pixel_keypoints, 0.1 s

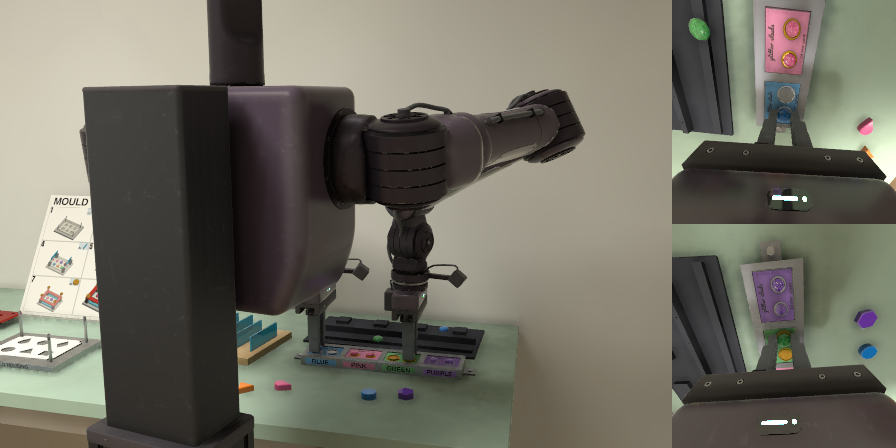R 136 232 1289, 1 98 18, -27 18 -95, 19. L -36 227 1337, 1 98 18, -28 18 -94, 19. Base. Camera 497, -1 -98 -18

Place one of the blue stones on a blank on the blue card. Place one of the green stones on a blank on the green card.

R573595500573684498570693502 L479587500478681502483672498
